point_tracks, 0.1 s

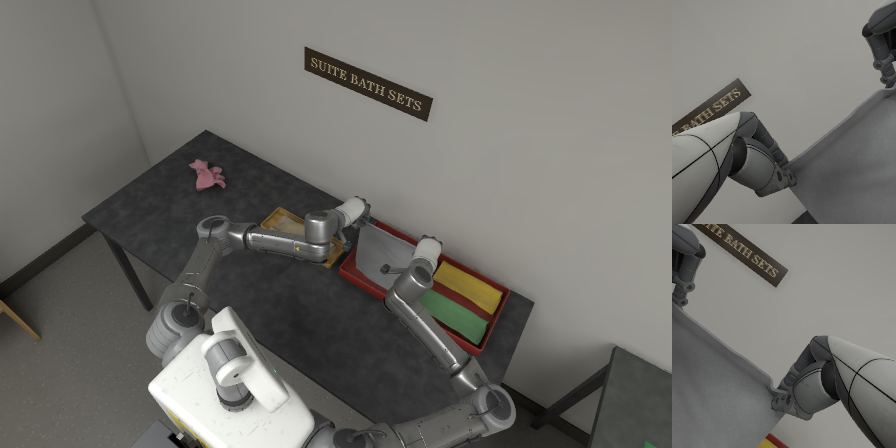R 264 90 1324, 17 22 96, 42 -90 13, 0, tips 17 39 136, 18 56 136, 7 48 68, -11 47 60. L 92 -11 1392, 29 28 91, -62 78 -4, 0, tips 17 -39 135, 18 -56 136, 7 -48 68, -11 -46 60. Base. Camera 1433, 6 -64 -77
0: (423.5, 246.1, 1.209)
1: (421.4, 255.8, 1.323)
2: (424.1, 249.8, 1.325)
3: (0.017, 0.039, 0.136)
4: (0.018, 0.056, 0.136)
5: (0.007, 0.048, 0.068)
6: (-0.011, 0.047, 0.060)
10: (354.3, 207.6, 1.283)
11: (362.0, 222.0, 1.392)
12: (365.9, 217.1, 1.393)
13: (0.017, -0.039, 0.135)
14: (0.018, -0.056, 0.136)
15: (0.007, -0.048, 0.068)
16: (-0.011, -0.046, 0.060)
base: (0.000, 0.000, 0.000)

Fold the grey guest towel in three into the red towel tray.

0: (422.5, 245.5, 1.209)
1: (420.6, 255.3, 1.323)
2: (423.2, 249.2, 1.326)
3: (0.020, 0.066, 0.126)
4: (0.022, 0.032, 0.125)
6: (-0.011, 0.046, 0.061)
10: (353.3, 207.2, 1.283)
11: (361.1, 221.6, 1.393)
12: (365.0, 216.7, 1.393)
13: (0.020, -0.066, 0.125)
14: (0.023, -0.032, 0.125)
